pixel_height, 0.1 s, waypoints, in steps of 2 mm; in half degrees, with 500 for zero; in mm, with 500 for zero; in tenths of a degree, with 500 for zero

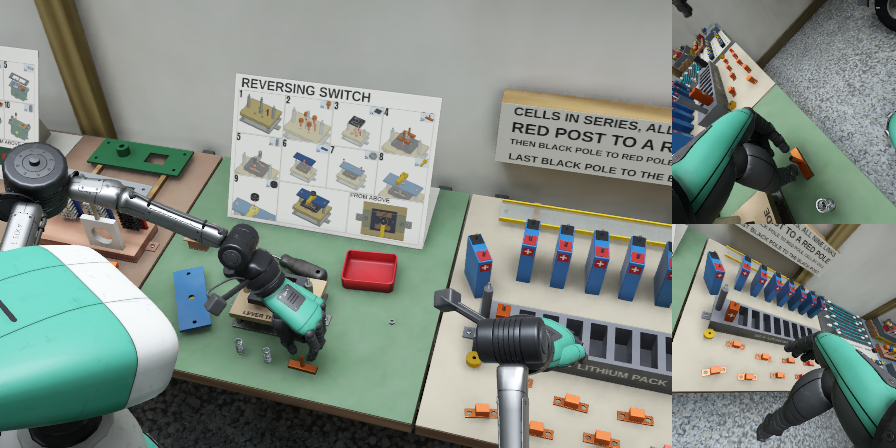R 218 858 585, 0 100 0, 68 0 73, 96, tips 15 -12 123, 21 106 124, 4 106 125, -13 107 122, -28 104 102. L -113 1030 765, 0 100 -1, -88 1 47, 8, tips 15 -30 125, 15 -63 125, 7 -44 73, -10 -40 66, -22 -39 59. Base. Camera 1926, -4 69 72, 100 5 0

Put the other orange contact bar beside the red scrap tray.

R529375535 L296334466501501500501t500501500i500500500m500500501r500500500l500500500 B500500500
